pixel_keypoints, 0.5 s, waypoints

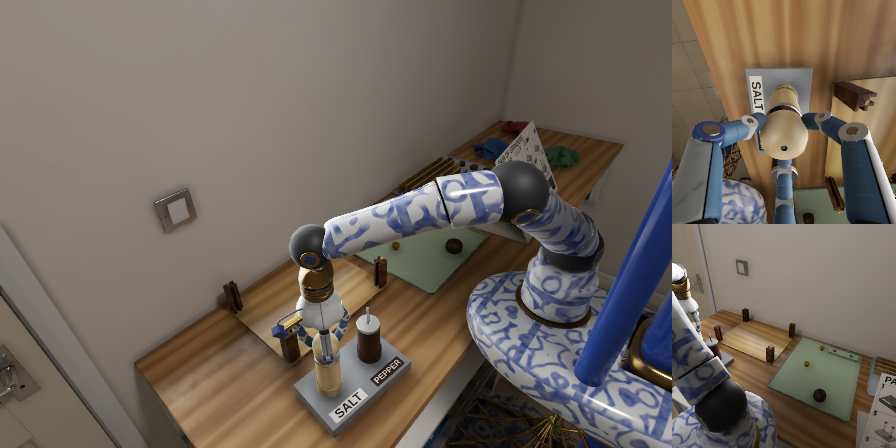R -23 243 778, 7 82 57, -18 -55 82, 46, tips 0 -30 146, 25 16 146, -28 17 146. Base. Camera 812, -6 -82 -56

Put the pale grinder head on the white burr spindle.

R483623511490700519486670502t499508498i490496497m514492495 B500500500
